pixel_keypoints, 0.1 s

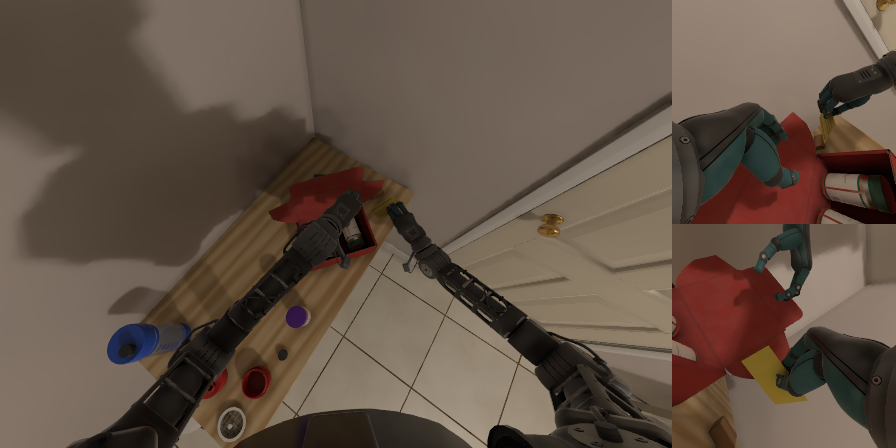R 190 -49 771, -23 -63 74, -54 -55 -64, 0, tips 15 42 123, 20 54 125, 4 52 124, -13 48 120. L 36 -34 666, 4 -1 100, -59 80 3, 51, tips 15 -15 124, 21 -81 125, 4 -81 126, -12 -80 121. Base. Camera 1682, 0 -38 -93

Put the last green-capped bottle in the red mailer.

R548524498538490499536485499t500513495i500486493m500498499r501498499 L508449412504482421512451433t500497500i500504500m500504500r500505500 B500500500
